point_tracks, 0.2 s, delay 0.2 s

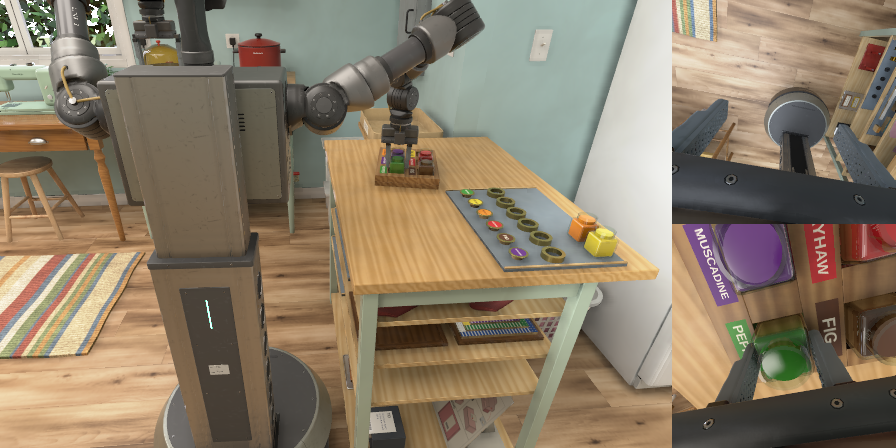R 197 -194 1347, -1 87 49, 99 8 -13, 50. L -549 -506 1322, -1 87 49, 100 -2 5, 110. Base. Camera 1390, 1 -87 -49
0: (399.4, 125.7, 1.289)
1: (385.5, 162.0, 1.351)
2: (407.4, 163.2, 1.343)
10: (152.7, 19.9, 1.263)
11: (181.6, 62.1, 1.325)
12: (139.5, 62.2, 1.319)
base: (0.000, 0.000, 0.000)

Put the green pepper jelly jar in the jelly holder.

0: (399.1, 127.7, 1.291)
1: (387.1, 163.9, 1.353)
2: (405.2, 164.9, 1.346)
10: (152.7, 19.9, 1.263)
11: (181.5, 62.1, 1.325)
12: (139.4, 62.2, 1.319)
